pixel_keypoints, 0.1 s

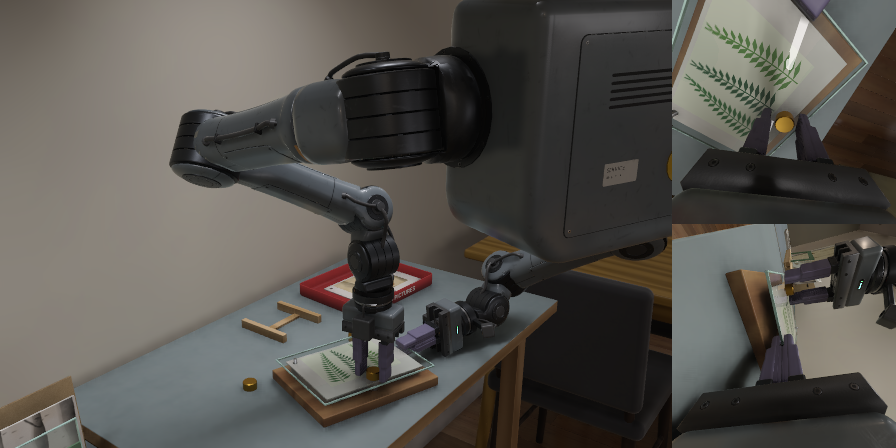R 130 229 1325, -84 30 -45, -12 -92 -38, 4. L 64 252 1215, 2 95 32, 87 14 -47, 36. Base. Camera 682, -1 -95 -32

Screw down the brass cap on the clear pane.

R616645500568690501567671499 L536621500552715510520715490
